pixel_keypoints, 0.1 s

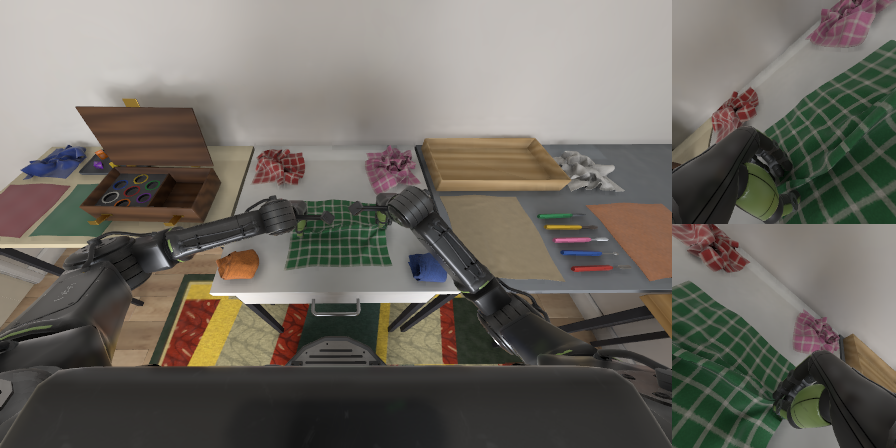R 128 -5 650, 1 58 82, 0 -82 58, 0, tips 15 41 125, 21 52 126, 4 50 126, -13 46 122, -28 49 109. L -103 11 683, 0 57 82, -1 82 -57, 24, tips 15 -22 124, 21 -61 125, 4 -61 125, -13 -57 122, -28 -62 109. Base. Head 0 55. Camera 1362, 0 -57 -82

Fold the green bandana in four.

R550454500t502519493i499489496m500494497r500501500l500500500 L460468505465513508466498500t500501500i500504500m500504500r500505500l500505500 E499500
